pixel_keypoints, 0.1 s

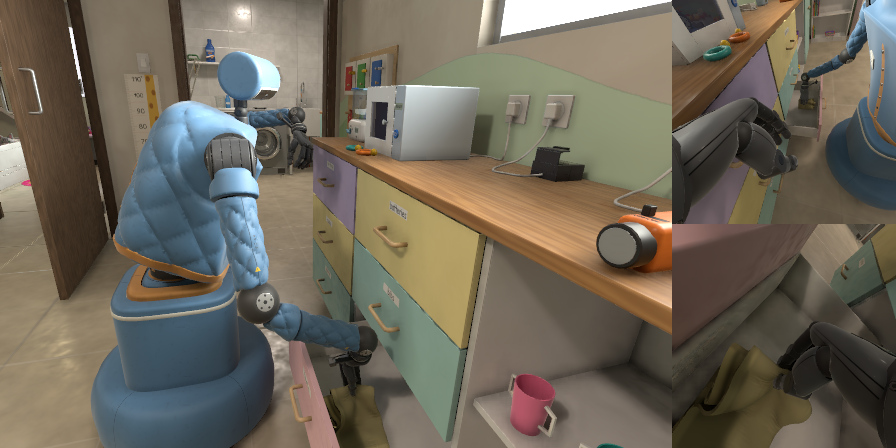R 40 475 1065, 7 98 17, -29 -14 95, 3, tips 15 31 124, 24 50 125, 6 51 126, -13 48 121. L -166 -244 1463, -36 93 4, -74 -31 60, 27, tips 17 -25 124, 25 -69 125, 6 -69 124, -14 -68 121. Camera 1021, 3 -94 -33

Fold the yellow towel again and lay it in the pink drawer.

R506683534510740535509736527t507540481i498477488m500486492r500500500 L468366500453406502463410497t500501500i500500500m500500500r500499500
